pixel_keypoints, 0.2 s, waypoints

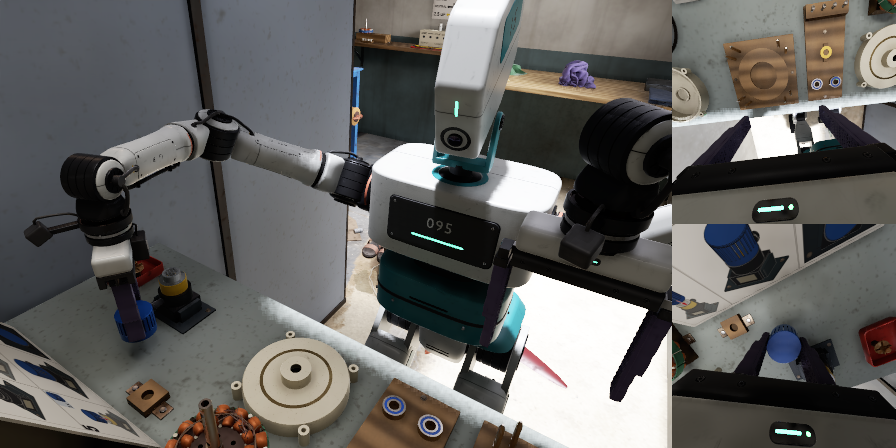R -334 160 709, -2 86 51, -39 -47 79, 54. L 244 154 488, -2 86 51, -84 -29 46, 128. Base. Camera 574, 2 -86 -51

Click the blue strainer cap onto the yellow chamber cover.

R290508509308618513306582506 L743572500 B500500500
